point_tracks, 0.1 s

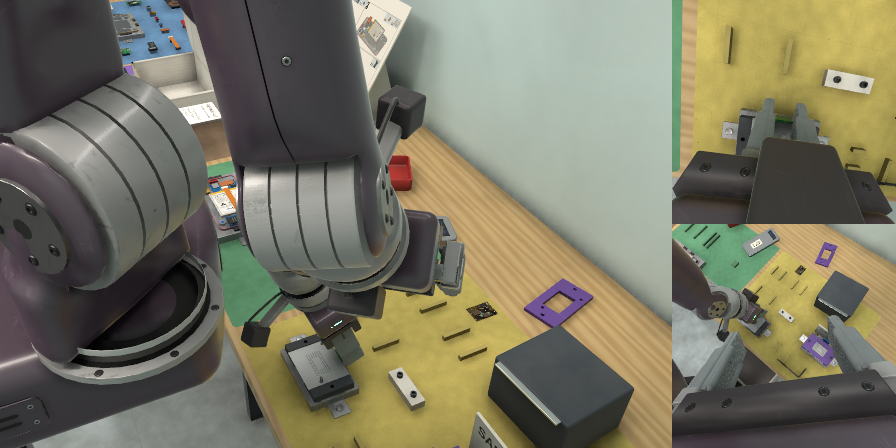R 42 36 525, 23 21 95, 96 12 -26, 94. L 13 160 848, 31 66 69, 44 54 -72, 23. Base. Camera 674, 0 -80 -60
0: (357.6, 239.8, 0.411)
1: (320.4, 257.2, 0.540)
2: (457.2, 276.7, 0.510)
10: (314.5, 290.7, 0.766)
11: (352.4, 355.3, 0.833)
12: (337.8, 333.2, 0.863)
base: (0.000, 0.000, 0.000)

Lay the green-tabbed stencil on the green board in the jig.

0: (357.5, 239.8, 0.411)
1: (320.5, 257.3, 0.540)
2: (457.3, 276.7, 0.510)
10: (314.3, 291.0, 0.766)
11: (354.0, 358.1, 0.829)
12: (336.0, 330.9, 0.867)
